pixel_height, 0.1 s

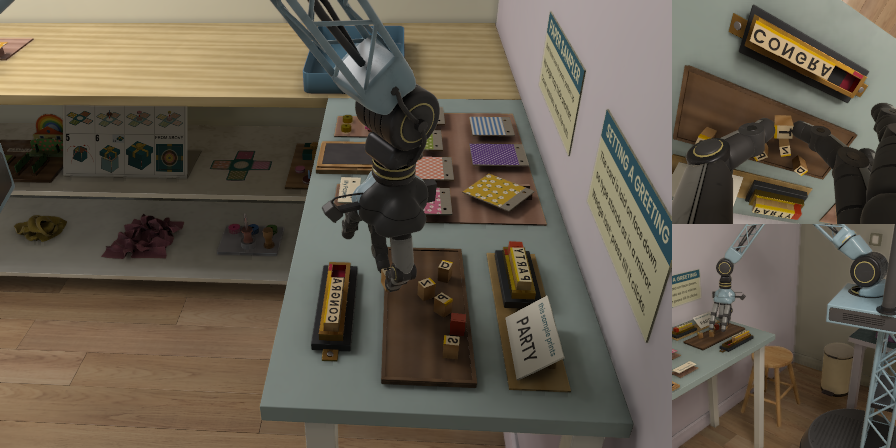R 63 647 827, -2 100 8, -29 -9 95, 18, tips 0 -22 176, 30 105 171, 0 19 178, -30 106 170. Base. Camera 731, -2 56 83, 100 3 0

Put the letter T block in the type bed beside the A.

R374263084501549501485t500505498i500500500m500493498r500500500 B500500500
